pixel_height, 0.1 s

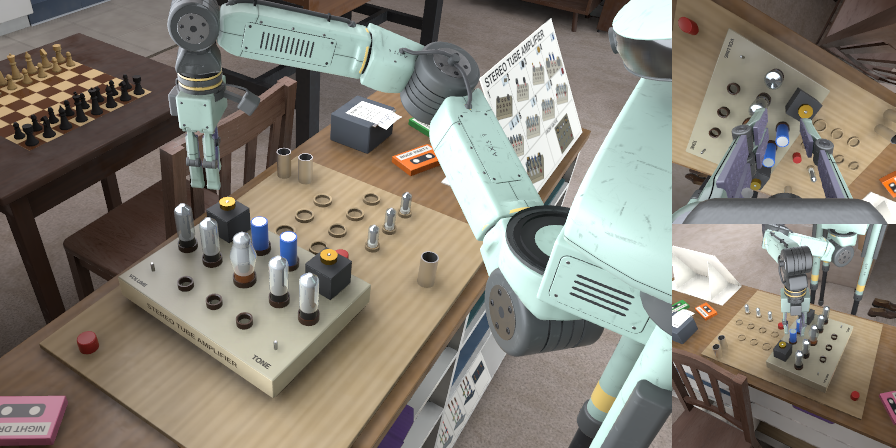R -183 560 834, -1 100 1, 12 -1 99, 39. Base. Camera 785, 2 62 78, 100 -4 0

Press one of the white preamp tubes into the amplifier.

R243172210500500500494 B500500500
